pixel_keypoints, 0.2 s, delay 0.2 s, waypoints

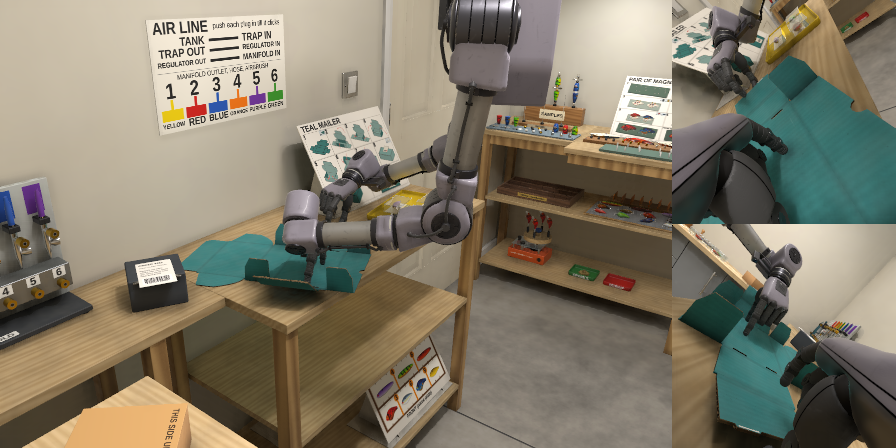R -9 -1 1611, -28 96 5, -50 -10 -86, 40, tips 15 8 117, 24 84 119, 5 43 74, -11 40 66, -27 38 59. L -55 109 1374, -9 91 41, -21 39 -90, 65, tips 15 8 124, 25 -101 126, 5 -44 75, -11 -40 66, -27 -38 59. Base. Camera 638, 0 -93 -38

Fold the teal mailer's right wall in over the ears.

R507441492500503495489500490t500500500i500501500m500500501r500500500l500500501 L481507505473584506481563502t500500500i500501500m500500500r500500500l500500501 B500500500
